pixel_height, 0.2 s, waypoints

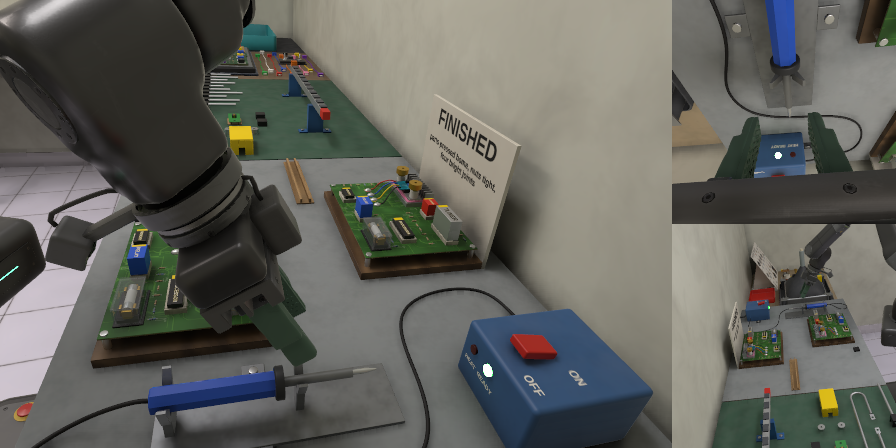R -17 248 256, 46 88 11, -23 0 97, 40. Base. Camera 361, 3 51 86, 100 -7 0

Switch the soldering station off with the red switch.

R358317119497500514460 B500500500
